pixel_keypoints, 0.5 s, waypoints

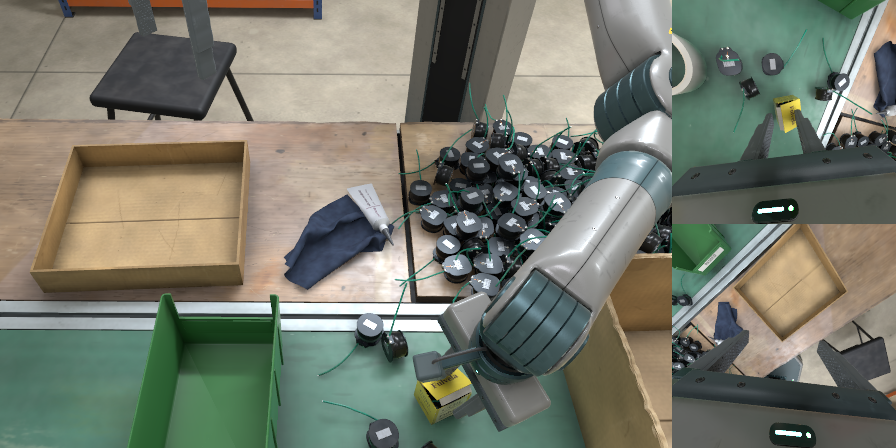R -221 -245 810, -1 63 78, -70 -55 44, 128. L 147 206 732, -9 47 88, -42 -82 40, 40. Camera 763, 1 -63 -77

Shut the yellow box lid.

R319122500372268500309201500 L645705503605714501626773505
